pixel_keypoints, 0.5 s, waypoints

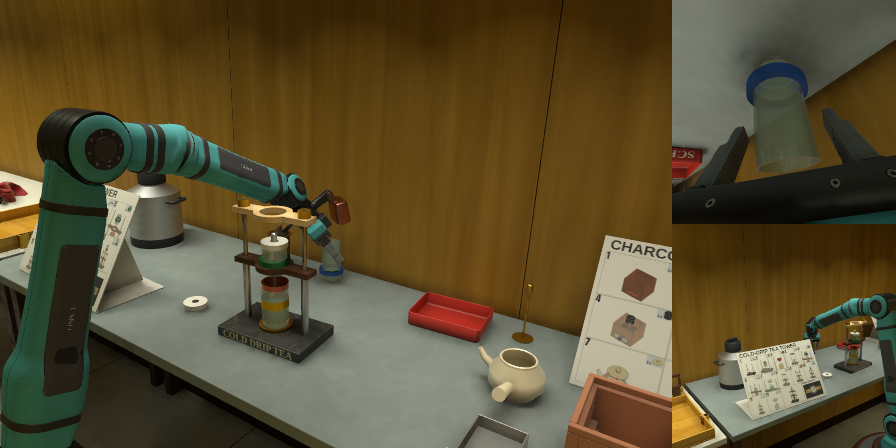R -8 80 1443, 53 72 44, -33 -31 89, 80. Base. Camera 610, 1 -95 -32

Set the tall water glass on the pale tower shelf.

R472495501500548513492536489 B500500500
